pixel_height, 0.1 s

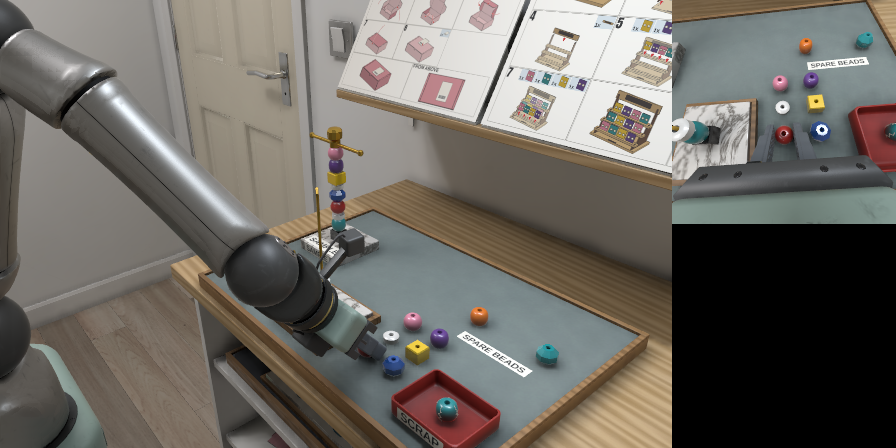R 21 488 625, 51 76 40, 62 0 -79, 26. Camera 525, -2 44 90, 100 4 0

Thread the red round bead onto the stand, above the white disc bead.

R366333052500500500474
